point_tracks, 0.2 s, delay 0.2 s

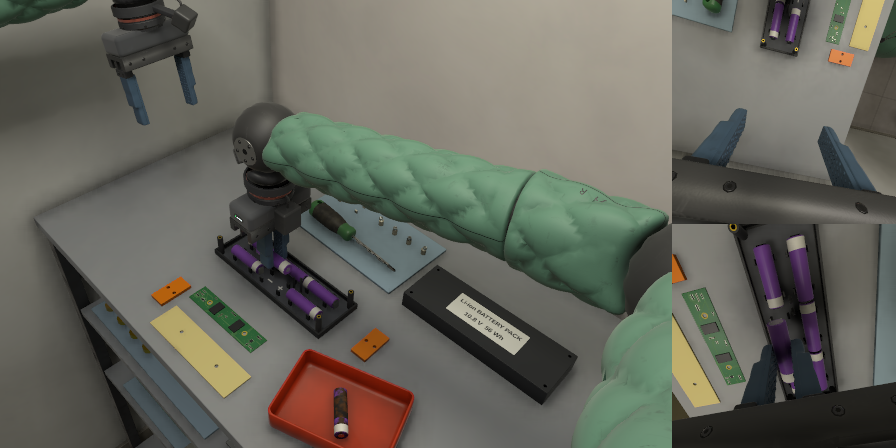R -93 46 885, -4 74 67, 70 -46 55, 16. L -254 -177 887, 11 83 55, -69 46 -55, 74. Base. Camera 698, 4 -74 -67
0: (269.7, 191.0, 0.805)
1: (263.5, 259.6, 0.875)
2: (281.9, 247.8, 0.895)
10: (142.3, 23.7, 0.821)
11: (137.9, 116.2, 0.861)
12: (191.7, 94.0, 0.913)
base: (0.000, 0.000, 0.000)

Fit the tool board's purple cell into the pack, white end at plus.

0: (270.6, 205.7, 0.821)
1: (268.5, 269.2, 0.895)
2: (278.6, 262.5, 0.907)
10: (142.4, 23.7, 0.821)
11: (138.0, 116.2, 0.861)
12: (191.7, 94.0, 0.913)
